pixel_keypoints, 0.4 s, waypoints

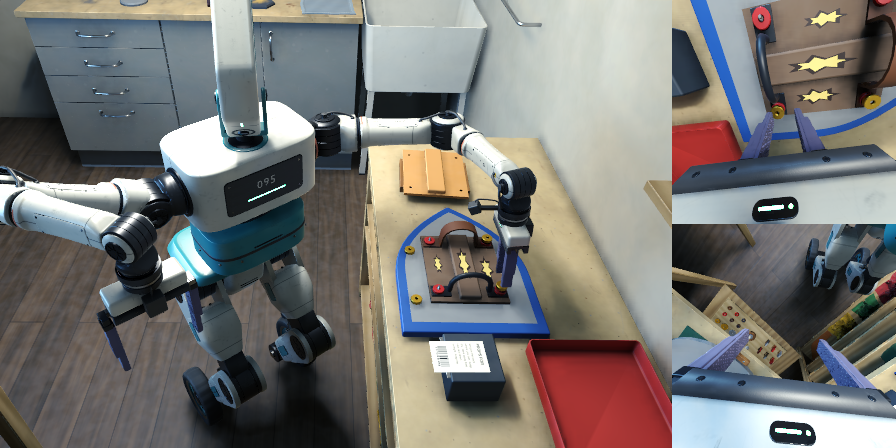R -314 214 991, -2 75 66, 79 -39 47, 128. L 402 122 1311, 7 80 59, 0 -59 80, 39. Base. Camera 1829, 2 -75 -66

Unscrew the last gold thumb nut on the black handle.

R313609500 L678525486664567492669594494 B500500500
